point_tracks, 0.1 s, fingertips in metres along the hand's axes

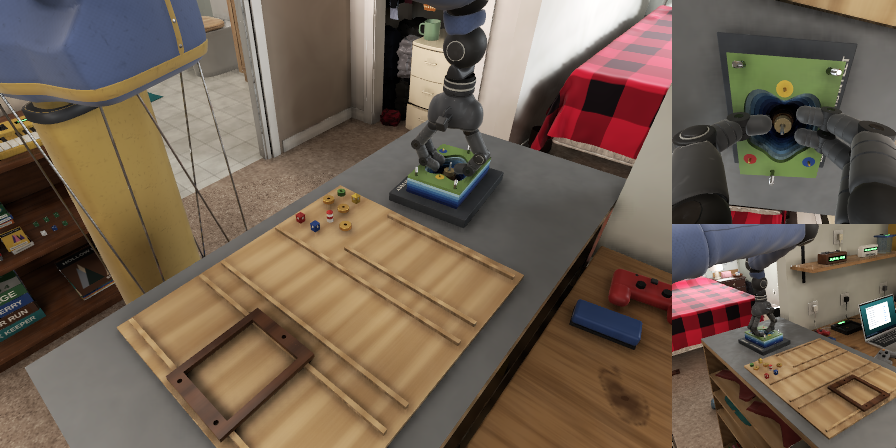R 246 -122 953, 4 77 63, -81 -35 48, 28, tips 0 -26 159, 15 24 160, -15 25 160. Camera 1438, -4 -78 -63
0: (453.5, 117.7, 0.877)
1: (456.5, 171.1, 0.942)
2: (436.5, 164.9, 0.965)
3 thumb: (0.000, -0.026, 0.159)
4 index: (0.015, 0.024, 0.160)
5 middle: (-0.015, 0.025, 0.160)

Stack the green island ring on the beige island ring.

0: (454.1, 114.8, 0.873)
1: (457.2, 168.6, 0.937)
2: (436.9, 162.5, 0.960)
5 middle: (-0.015, 0.024, 0.161)
